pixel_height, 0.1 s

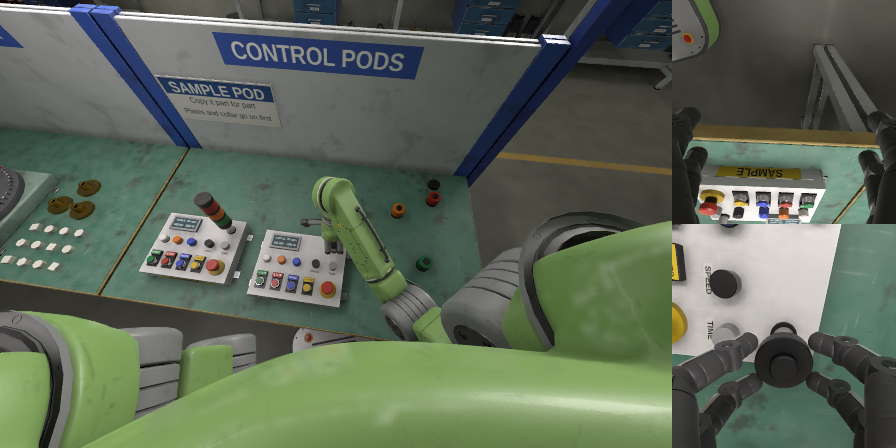R -5 661 290, 0 100 0, -1 0 100, 39, tips 19 -27 146, 18 27 146, -18 26 146, -18 -27 146. L -586 657 -47, 3 95 32, -99 0 10, 126, tips 18 74 147, 18 -74 147, -18 -74 147, -18 74 147. Base. Head -10 62. Camera 781, 0 88 47, 100 0 0

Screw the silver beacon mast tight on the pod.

R333240120500443500508t499496500i500504500m500506500r500495500 L099363124 B500500500
